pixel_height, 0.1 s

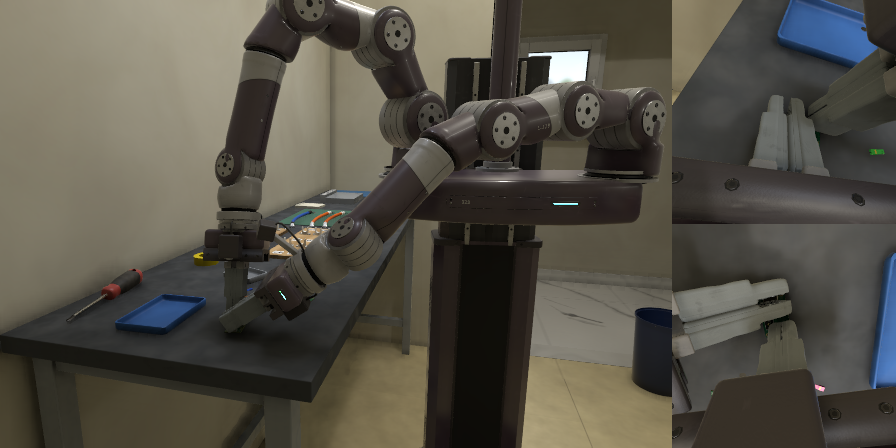R -161 275 680, -3 97 -26, -100 0 9, 0. L -158 279 643, -83 56 8, 8 -1 100, 5. Camera 304, 0 20 98, 100 0 0

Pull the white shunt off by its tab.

R234302036500500500500 L231319023500500500495
